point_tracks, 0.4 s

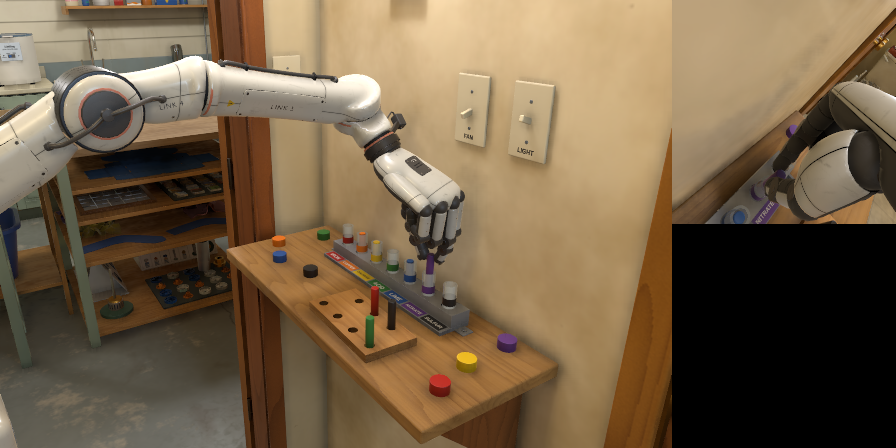R 170 50 991, 8 91 41, 79 20 -58, 0, tips 21 50 177, 23 81 178, 9 63 94, -14 59 83, -30 58 75. Camera 528, -1 -93 -37
0: (430.5, 187.8, 0.942)
1: (425.7, 249.6, 0.997)
2: (436.0, 252.3, 0.985)
3: (0.021, 0.050, 0.177)
4: (0.023, 0.081, 0.178)
5: (0.009, 0.063, 0.094)
6: (-0.014, 0.059, 0.083)
7: (-0.030, 0.058, 0.075)

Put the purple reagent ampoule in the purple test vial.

0: (430.3, 193.8, 0.945)
1: (425.7, 255.1, 1.000)
2: (435.7, 257.7, 0.989)
3: (0.022, 0.055, 0.175)
4: (0.023, 0.076, 0.177)
6: (-0.014, 0.060, 0.083)
7: (-0.030, 0.058, 0.076)
